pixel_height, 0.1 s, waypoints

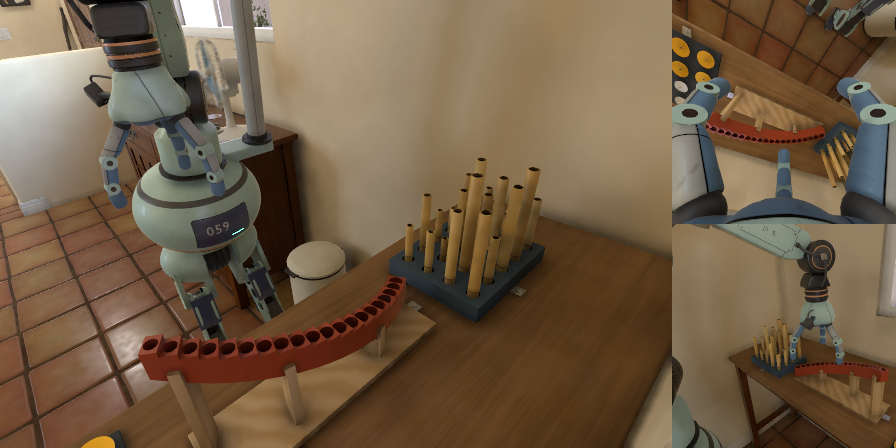R -241 210 482, 0 100 0, 78 0 63, 128, tips 0 -72 147, 63 36 147, -63 36 147. Base. Camera 520, -3 52 85, 100 7 0

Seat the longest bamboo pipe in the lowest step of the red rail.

R195168319500501500485t500507499i491495499m509495499
